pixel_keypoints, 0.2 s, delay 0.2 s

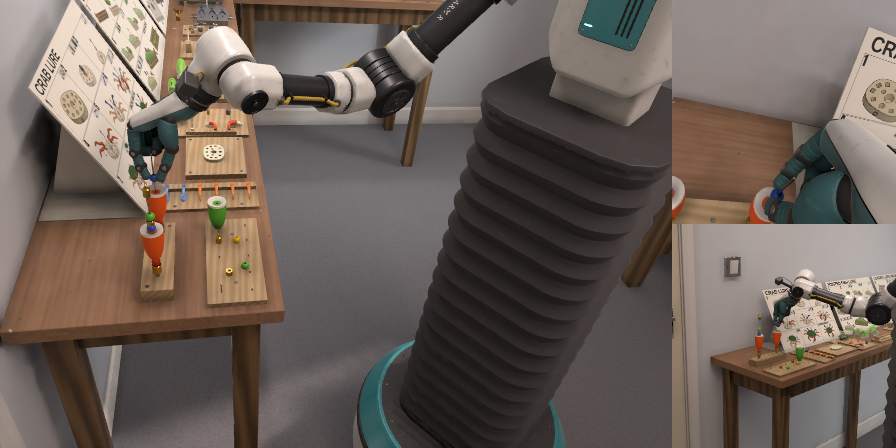R -297 -83 913, -13 91 40, -99 -16 6, 1, tips 16 35 125, 16 59 126, 7 44 68, -10 41 61, -22 41 55. Base. Camera 691, 10 -78 -62

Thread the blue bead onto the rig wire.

R319327513323436513314434512t500505498i501494498m500500500r500500500l500500500 B500500500
